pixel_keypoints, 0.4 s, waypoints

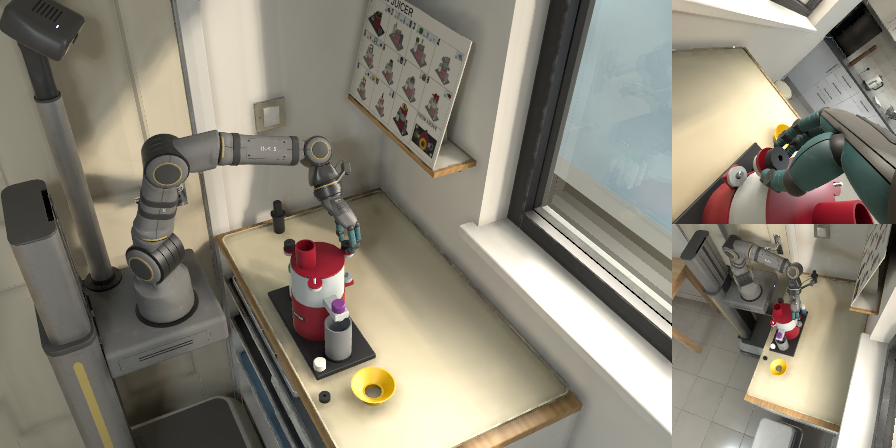R 23 43 1461, 0 78 62, 55 52 -65, 26, tips 14 21 104, 19 60 106, 3 59 105. Base. Camera 1177, 0 -78 -62

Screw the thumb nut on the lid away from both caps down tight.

R510463500497526491520528509t499498500i499501500m500501500 B500500500
